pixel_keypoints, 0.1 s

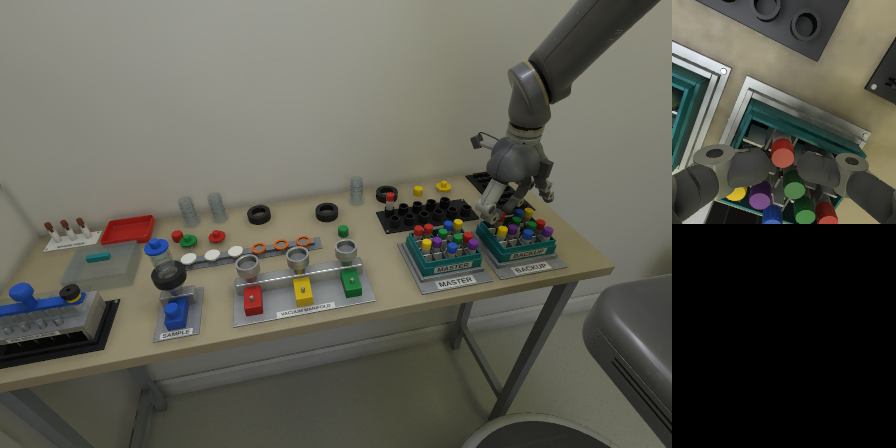R 355 -22 787, 7 77 63, 83 -40 40, 18, tips 0 -22 158, 30 118 163, 0 19 160, -30 117 163. Base. Camera 554, -4 -78 -62

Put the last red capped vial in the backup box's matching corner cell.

R673401494653481493666470497t500500500i500505496m500500500r500506494
